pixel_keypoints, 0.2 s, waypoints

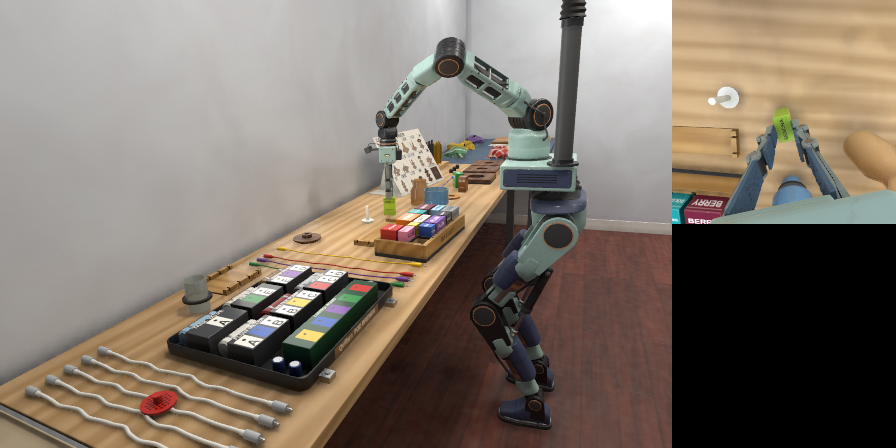R 207 -122 1764, 6 96 28, 20 -29 94, 27. Base. Camera 1235, -7 -96 -28

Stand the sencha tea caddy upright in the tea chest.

R550387492551436495551433489 B500500500
